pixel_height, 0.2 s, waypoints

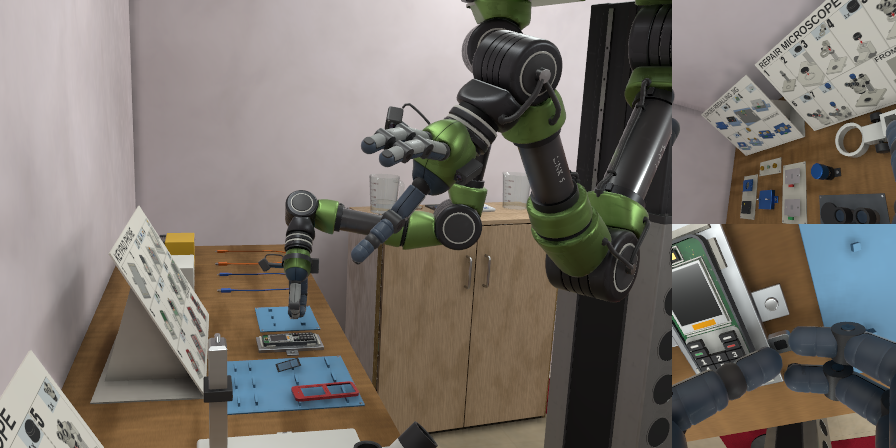R -73 515 1421, -1 100 -5, 2 5 100, 2, tips 0 -10 129, 12 11 131, -12 7 130. L 41 125 686, -69 37 -62, -8 81 58, 126, tips 0 75 145, 12 -74 147, -12 -74 147. Base. Camera 557, 1 21 98, 100 -3 0

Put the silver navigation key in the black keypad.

R297325039499507501498t500502499i500497498m500500500 L371203432500500500500 B500500500
